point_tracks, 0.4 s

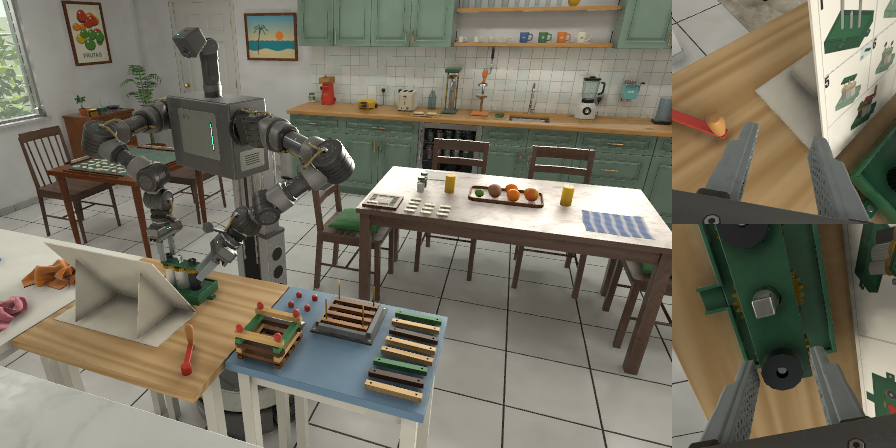R -591 107 1593, 0 92 40, -35 38 -86, 41. L -404 145 1356, -67 73 9, -30 -38 88, 41. Base. Camera 880, -1 -92 -40
0: (161.7, 222.2, 1.545)
1: (172.7, 249.8, 1.619)
2: (161.1, 257.3, 1.567)
10: (226.2, 242.2, 1.345)
11: (199.8, 266.7, 1.383)
12: (200.5, 276.3, 1.330)
base: (0.000, 0.000, 0.000)

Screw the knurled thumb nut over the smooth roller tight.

0: (162.2, 222.1, 1.546)
1: (169.5, 252.1, 1.603)
2: (165.5, 254.7, 1.585)
10: (226.1, 242.1, 1.345)
11: (199.7, 266.6, 1.383)
12: (200.4, 276.2, 1.330)
